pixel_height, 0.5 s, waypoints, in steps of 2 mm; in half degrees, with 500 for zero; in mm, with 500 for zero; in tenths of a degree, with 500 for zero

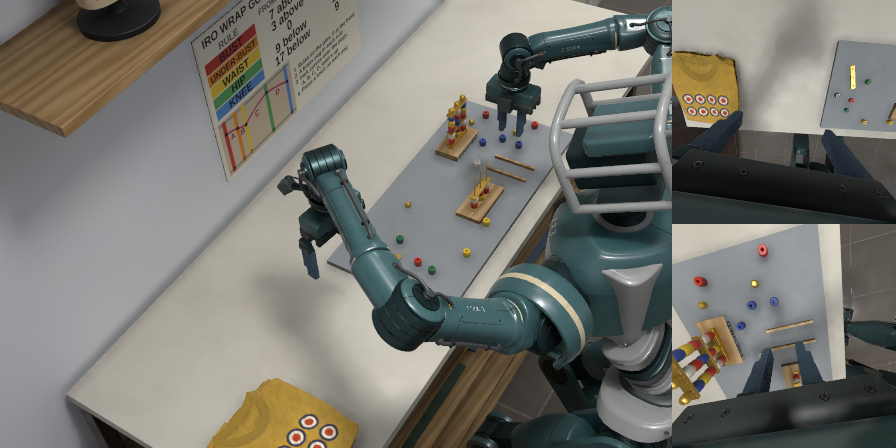R 259 1362 1571, -1 100 0, 83 1 -56, 31. L -121 1202 1086, 0 100 0, 68 0 73, 110. Base. Camera 2289, -7 72 69, 99 10 0

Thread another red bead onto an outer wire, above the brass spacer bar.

R534113432500500500500 L336250543 B500500500
